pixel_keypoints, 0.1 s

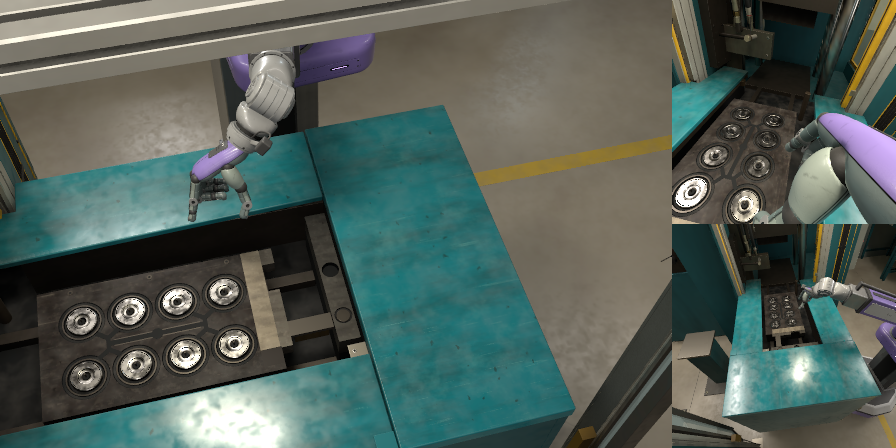R -209 -18 1461, 5 89 45, -100 8 -4, 47, tips 15 2 122, 15 93 121, 7 36 86, -8 31 78, -18 32 70. Base. Camera 1475, 1 -57 -82

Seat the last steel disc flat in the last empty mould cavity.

done
